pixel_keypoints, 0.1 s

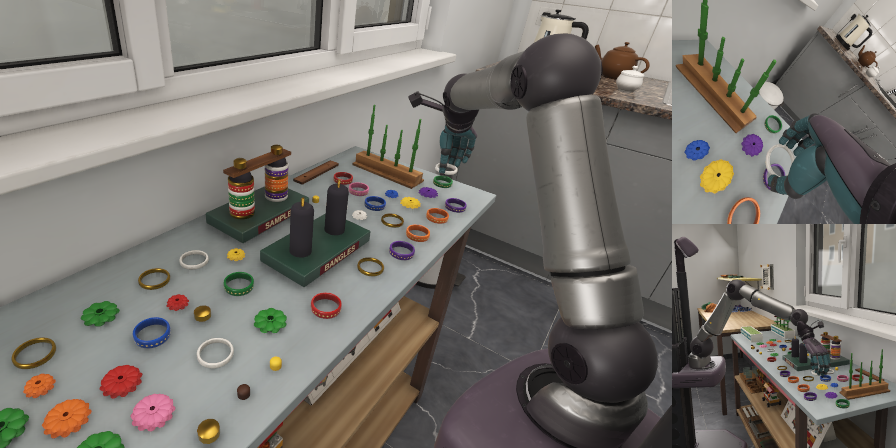R 275 -151 1087, -8 84 54, 40 -47 79, 49, tips 14 12 124, 21 75 125, 4 77 125, -12 71 122, -28 73 109. Base. Camera 536, 8 -85 -53

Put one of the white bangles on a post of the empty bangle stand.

R603333456592411461595398454t500505500i500498500m500498500r500500500l500501500 B500500500
